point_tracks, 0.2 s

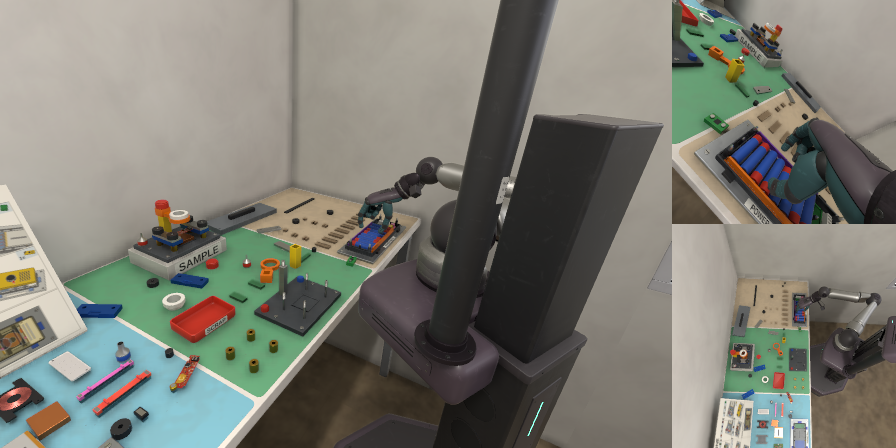R 107 8 1040, -21 88 43, -95 -28 12, 29, tips 15 16 125, 16 76 126, 7 44 74, -10 40 66, -22 39 59. Base. Camera 487, 6 -91 -41
0: (380.7, 189.2, 0.988)
1: (378.0, 227.9, 1.037)
2: (362.6, 223.4, 1.043)
3: (0.015, 0.016, 0.125)
4: (0.016, 0.076, 0.126)
5: (0.007, 0.044, 0.074)
6: (-0.010, 0.040, 0.066)
7: (-0.022, 0.039, 0.059)
base: (0.000, 0.000, 0.000)

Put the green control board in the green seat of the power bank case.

0: (372.3, 187.7, 0.988)
1: (370.8, 226.3, 1.037)
2: (355.0, 223.3, 1.034)
3: (0.015, 0.017, 0.125)
4: (0.015, 0.077, 0.126)
6: (-0.010, 0.041, 0.065)
7: (-0.021, 0.039, 0.059)
